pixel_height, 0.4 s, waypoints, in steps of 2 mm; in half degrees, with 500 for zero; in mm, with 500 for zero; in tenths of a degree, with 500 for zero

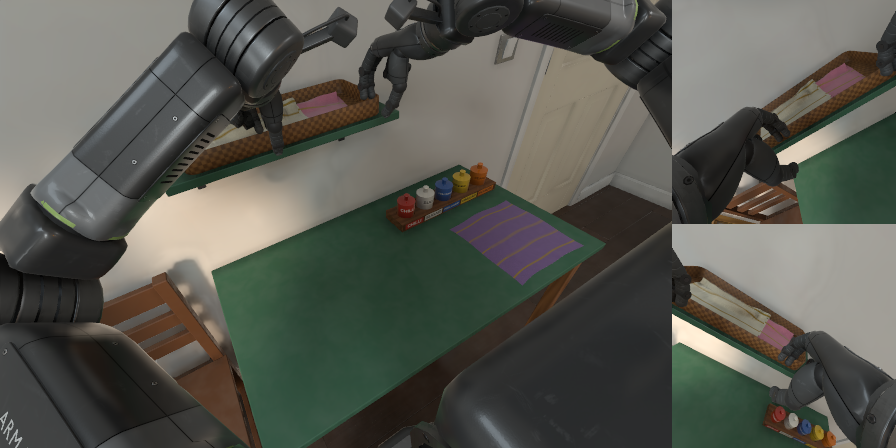R 54 195 543, -26 95 19, -46 -29 84, 42, tips 15 18 124, 24 76 126, 6 76 126, -10 40 66, -21 39 59. L -123 197 445, -6 95 30, 46 29 -84, 43, tips 15 -18 124, 24 -76 126, 7 -76 125, -10 -40 66, -21 -39 60. Base. Camera 1416, -7 66 75, 100 10 0

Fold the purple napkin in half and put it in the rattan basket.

R415123589492499496503t500499500i500500500m500502500r500500500l501500500 L314160588492501497503t500501500i500498500m500499500r500500500l500500500 B500500500
